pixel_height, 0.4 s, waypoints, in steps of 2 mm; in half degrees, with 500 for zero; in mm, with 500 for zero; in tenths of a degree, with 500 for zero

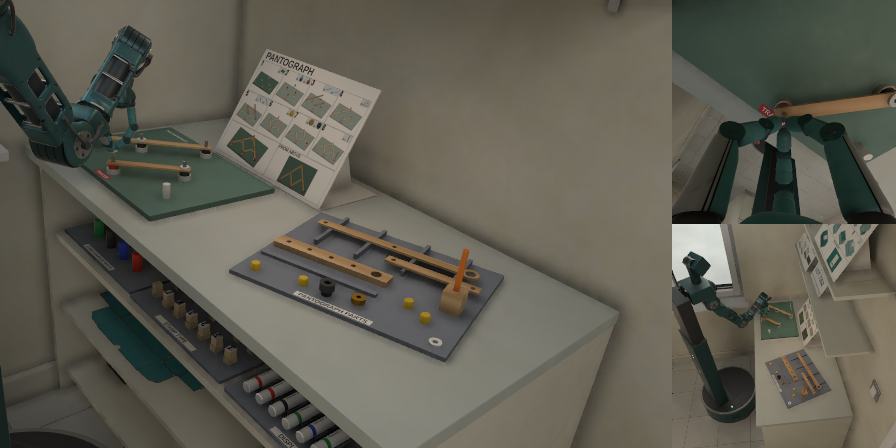R -442 529 1404, 0 100 0, 80 0 -59, 7, tips 0 -12 152, 10 5 152, -11 6 152. Base. Camera 1393, 5 43 90, 99 -12 0

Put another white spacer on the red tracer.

R113147427500500500493t500502499i496498498m504498498 B500500500
